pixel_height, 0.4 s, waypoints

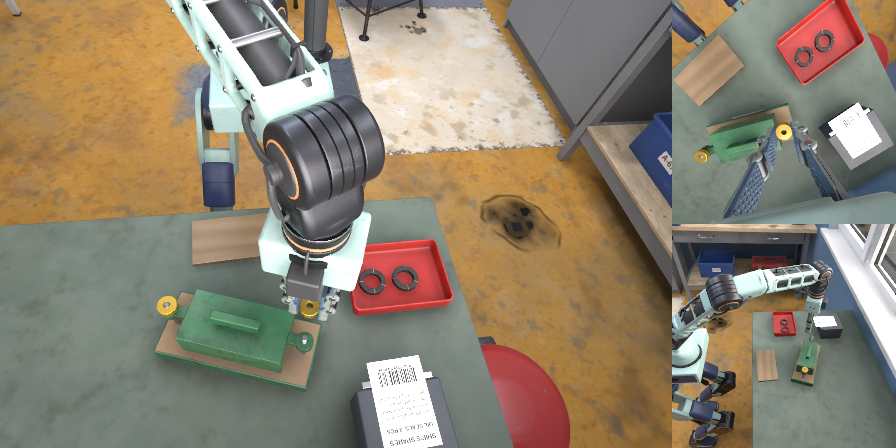R 12 501 206, 0 100 0, 98 0 -21, 25. Base. Camera 660, 7 84 54, 100 -9 0

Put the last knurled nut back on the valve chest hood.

R308317146500485500475 B500500500
